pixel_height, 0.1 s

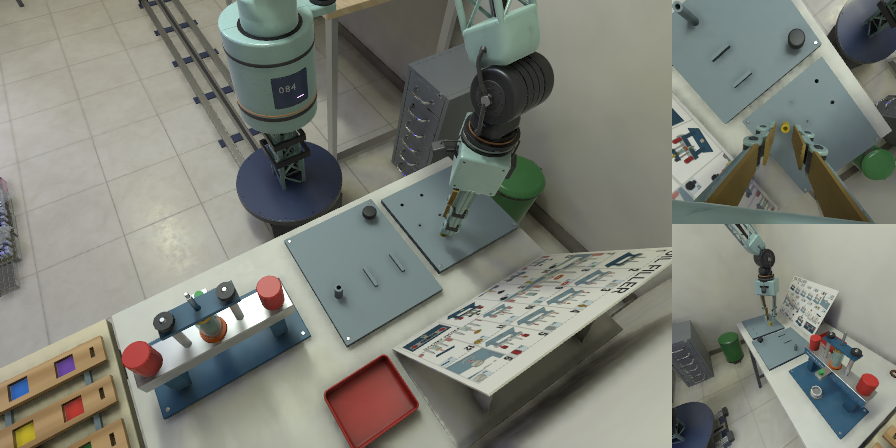R 254 699 480, -1 100 0, 28 0 96, 33. Base. Camera 764, 0 83 56, 100 0 0

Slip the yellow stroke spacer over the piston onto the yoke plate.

R450218064500500499500 B500500500
